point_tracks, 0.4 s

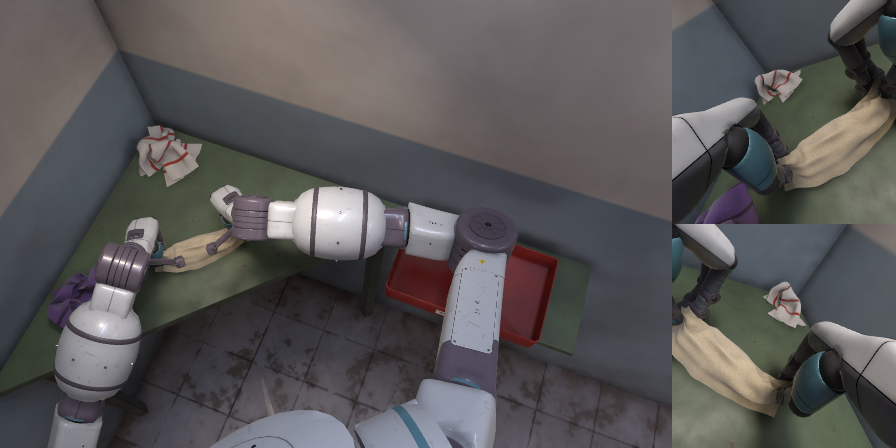R -239 1 1363, 0 42 91, -52 -78 36, 0, tips 18 45 153, 28 65 155, 6 54 151. L -408 69 1331, 0 42 91, 26 88 -41, 0, tips 19 -43 153, 28 -64 155, 6 -60 152. Base. Camera 1286, 0 -43 -90
0: (225.0, 200.3, 1.254)
1: (235.9, 226.7, 1.359)
2: (232.1, 220.1, 1.366)
3: (0.018, 0.045, 0.153)
4: (0.028, 0.065, 0.155)
5: (0.006, 0.054, 0.151)
10: (142.6, 231.8, 1.222)
11: (159.0, 257.0, 1.327)
12: (157.9, 249.2, 1.335)
13: (0.019, -0.043, 0.153)
14: (0.028, -0.064, 0.155)
15: (0.006, -0.060, 0.152)
base: (0.000, 0.000, 0.000)

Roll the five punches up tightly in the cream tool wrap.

0: (224.1, 198.3, 1.245)
1: (235.2, 225.0, 1.350)
2: (231.2, 218.4, 1.357)
3: (0.024, 0.071, 0.143)
4: (0.029, 0.043, 0.146)
5: (0.007, 0.052, 0.150)
10: (141.6, 229.7, 1.213)
11: (158.1, 255.3, 1.318)
12: (157.0, 247.5, 1.326)
13: (0.024, -0.070, 0.142)
14: (0.028, -0.044, 0.146)
15: (0.007, -0.055, 0.149)
